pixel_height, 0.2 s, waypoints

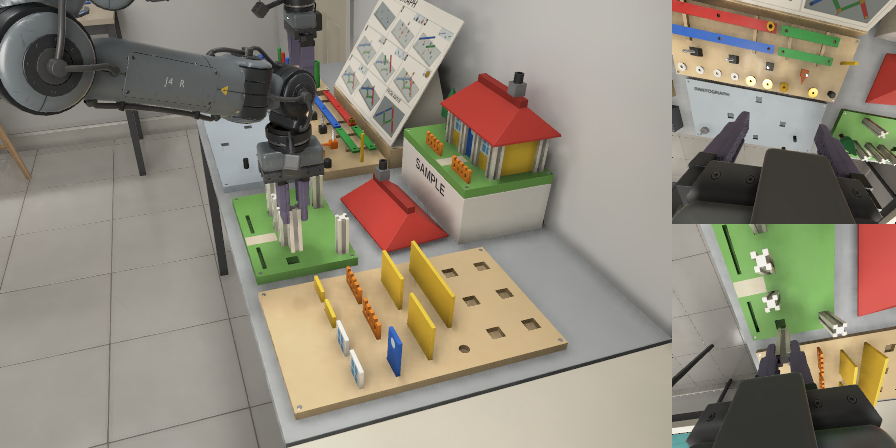R -74 505 795, 0 100 -1, 96 0 30, 19. L -80 415 1254, 0 100 0, 30 0 -95, 94. Base. Camera 611, 0 55 83, 100 1 0

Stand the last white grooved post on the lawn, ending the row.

R290218091500500500481 L300066196 B500500500
